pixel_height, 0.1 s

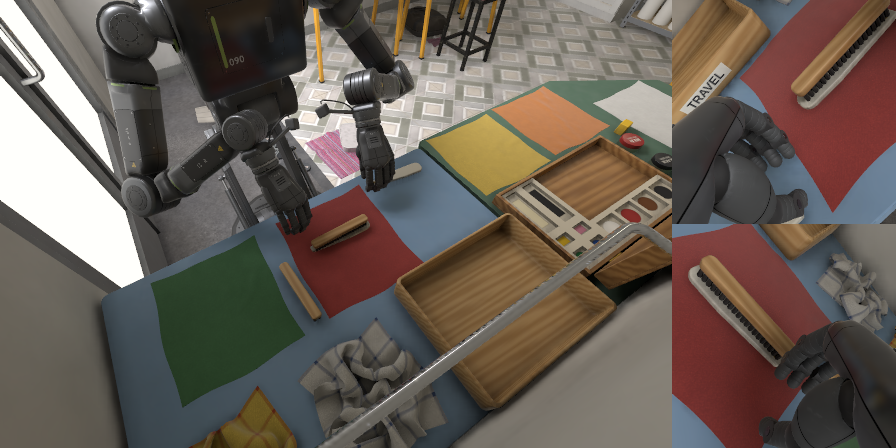R -110 604 443, -4 100 -4, 70 0 -72, 36, tips 15 21 125, 20 73 125, 4 73 125, -12 73 122, -28 75 109. L 67 613 563, 0 100 0, -29 0 96, 30, tips 15 -25 124, 21 -69 125, 4 -69 126, -12 -70 122, -27 -72 109. Base. Camera 663, -2 82 57, 100 2 0

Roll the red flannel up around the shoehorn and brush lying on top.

R288218046503497496501t500500500i500500500m500500500r500499500l500500500 L358184044500500500500t500500500i500500500m500500500r500500500l500500500 B500500500
